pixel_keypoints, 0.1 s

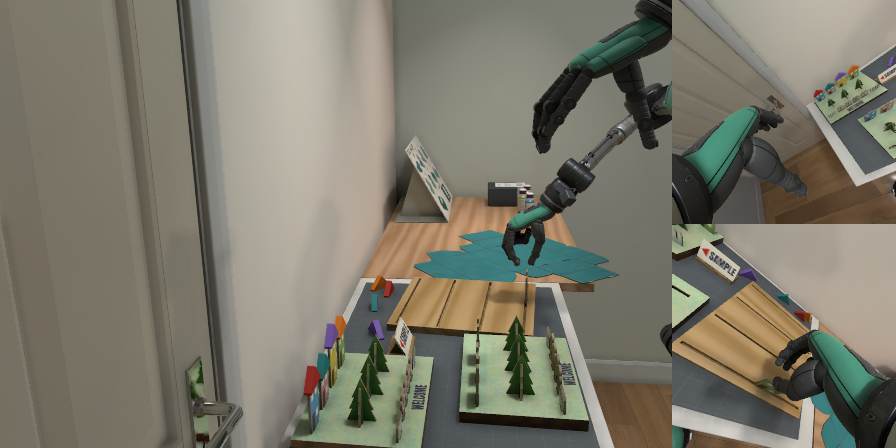R 432 81 1542, 5 96 28, -96 -3 28, 16, tips 15 31 124, 24 62 125, 7 62 125, -10 40 66, -21 39 59. L 302 -98 779, 4 97 25, 98 1 -19, 96, tips 15 12 123, 21 -106 124, 4 -106 125, -13 -107 122, -28 -104 102. Base. Camera 621, -4 -97 -25

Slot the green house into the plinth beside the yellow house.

R689478515695553514681552513t500500500i500500500m500500500r500500499l501500499 L763214500 B500500500
